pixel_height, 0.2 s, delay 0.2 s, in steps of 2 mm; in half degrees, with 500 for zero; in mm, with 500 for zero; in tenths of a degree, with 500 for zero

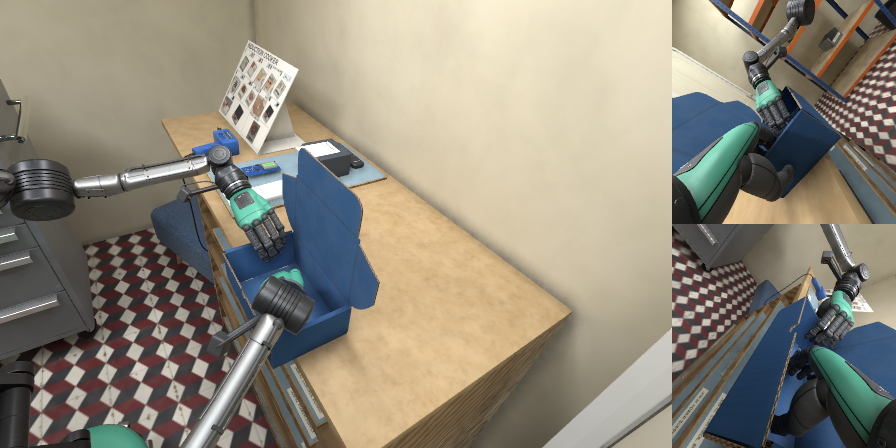R -46 549 419, 30 93 20, -49 -3 87, 67, tips 10 7 124, 19 89 125, 4 89 125, -13 90 122, -27 90 109. L -114 527 566, 43 88 -19, -38 37 85, 14, tips 17 -40 120, 21 -69 126, 4 -68 125, -12 -67 123, -28 -66 110. Base. Camera 1366, 5 61 79, 100 -7 0

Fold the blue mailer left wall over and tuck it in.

R290319402499499501502t504499500i502500500m500499500r500500500l500501499 L266254414512493509487t502476488i499523492m500511497r500507498l500503500 B500500500
